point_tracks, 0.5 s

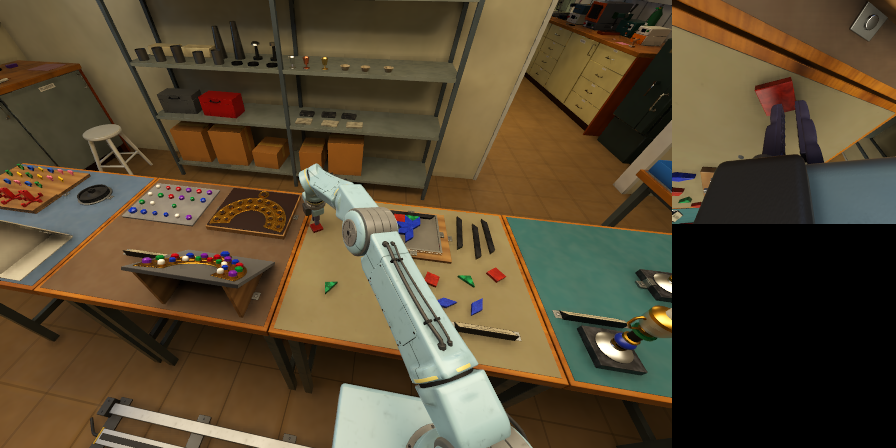R -72 -12 959, -3 65 76, -44 -69 57, 12. Base. Camera 703, 0 -71 -71
0: (314.2, 196.1, 0.868)
1: (317.1, 222.8, 0.950)
2: (313.6, 216.8, 0.968)
base: (0.000, 0.000, 0.000)

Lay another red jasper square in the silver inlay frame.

0: (316.2, 196.2, 0.853)
1: (321.8, 228.2, 0.917)
2: (314.4, 216.6, 0.958)
